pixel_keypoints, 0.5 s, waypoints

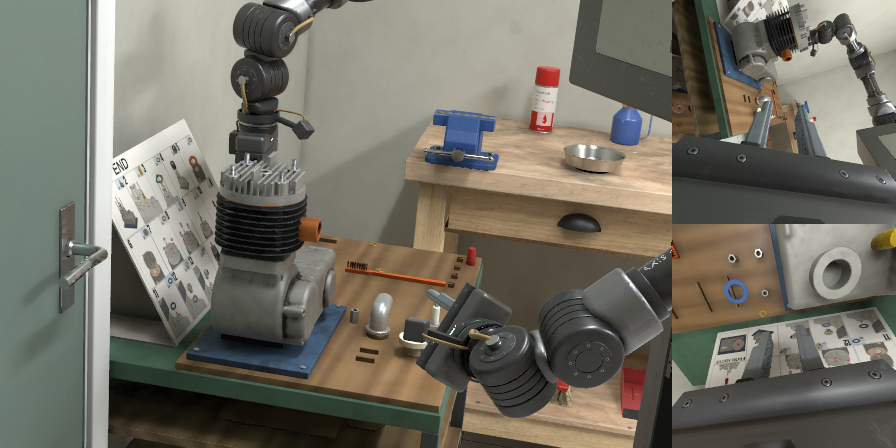R -137 -42 1891, -6 95 31, -17 30 -94, 30. L 112 107 1363, -35 -23 91, 53 -85 0, 30. Base. Camera 1542, 8 -95 -31

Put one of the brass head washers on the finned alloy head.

R418459554425551549404560555 L636678500 B500500500
